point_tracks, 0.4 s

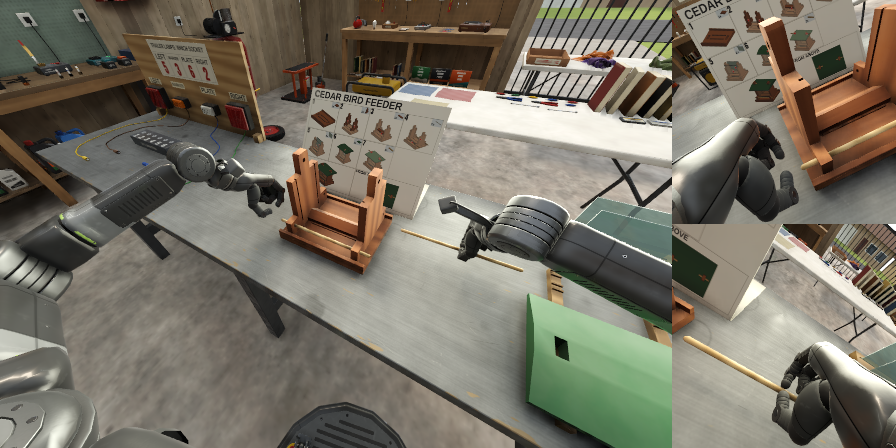R 289 63 532, -7 66 75, 51 -62 59, 0, tips 18 36 106, 19 54 107, 7 44 64, -10 41 57, -22 41 51. L -163 -35 620, 29 78 56, -50 62 -60, 8, tips 18 -30 106, 18 -63 108, 7 -43 74, -10 -40 66, -22 -39 59. Base. Head 16 40. Camera 481, -3 -70 -71
0: (490.8, 214.4, 0.443)
1: (460.1, 253.4, 0.526)
2: (461.7, 247.4, 0.538)
3: (0.018, 0.036, 0.106)
4: (0.019, 0.054, 0.107)
5: (0.007, 0.044, 0.064)
6: (-0.010, 0.041, 0.057)
7: (-0.022, 0.041, 0.051)
10: (251.9, 169.4, 0.553)
11: (270.4, 213.2, 0.612)
12: (277.4, 207.0, 0.629)
13: (0.018, -0.030, 0.106)
14: (0.018, -0.063, 0.108)
15: (0.007, -0.043, 0.074)
16: (-0.010, -0.040, 0.066)
17: (-0.022, -0.039, 0.059)
base: (0.000, 0.000, 0.000)
head: (0.273, 0.695)

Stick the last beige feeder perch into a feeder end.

0: (472.6, 199.2, 0.481)
1: (444.6, 236.8, 0.566)
2: (446.3, 231.5, 0.578)
3: (0.018, 0.041, 0.103)
4: (0.020, 0.049, 0.104)
5: (0.007, 0.045, 0.063)
6: (-0.010, 0.043, 0.056)
7: (-0.021, 0.041, 0.051)
10: (252.0, 169.4, 0.553)
11: (270.4, 213.1, 0.612)
12: (277.4, 206.9, 0.629)
14: (0.017, -0.063, 0.108)
15: (0.007, -0.043, 0.075)
